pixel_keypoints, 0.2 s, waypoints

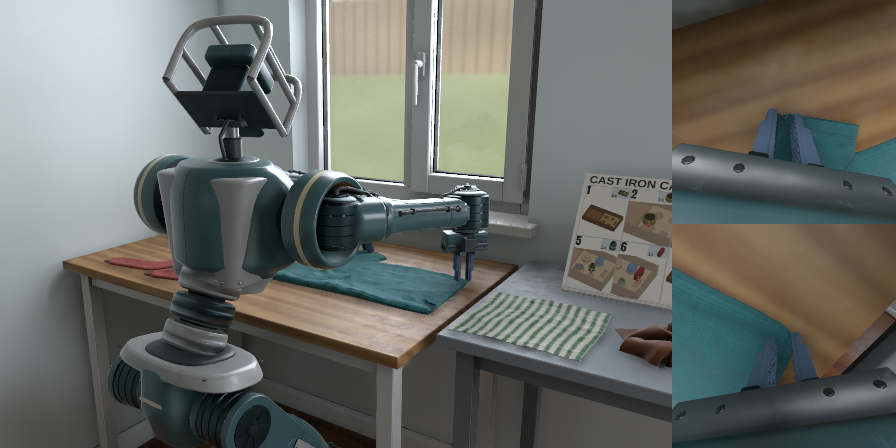R 333 136 1586, 2 97 24, 99 -5 15, 19. L 97 72 1844, 33 88 35, 41 21 -89, 18. Base. Camera 1291, -1 -97 -24

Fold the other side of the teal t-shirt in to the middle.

R625512501619578501630577500 L518484501532538503529535498 B500500500
